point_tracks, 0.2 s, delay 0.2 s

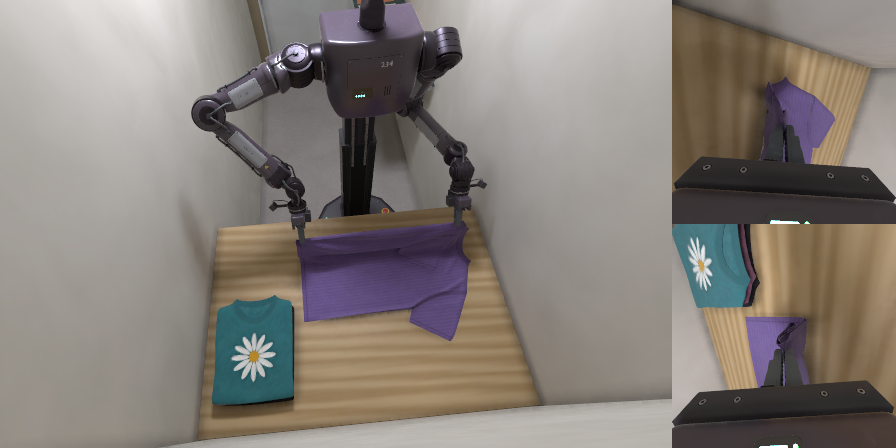R -128 59 1283, 9 89 45, -6 -44 89, 3. L 467 -5 1298, 9 89 44, 7 44 -90, 3. Base. Camera 2075, -3 -50 -87
0: (296.8, 209.9, 1.229)
1: (301.2, 240.0, 1.273)
2: (301.3, 237.1, 1.293)
10: (458.6, 192.6, 1.245)
11: (457.5, 223.0, 1.288)
12: (455.1, 220.4, 1.309)
base: (0.000, 0.000, 0.000)

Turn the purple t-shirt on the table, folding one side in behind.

0: (297.6, 207.7, 1.274)
1: (301.7, 236.3, 1.322)
2: (301.8, 233.8, 1.340)
10: (453.3, 190.9, 1.292)
11: (452.2, 219.9, 1.338)
12: (450.2, 217.5, 1.357)
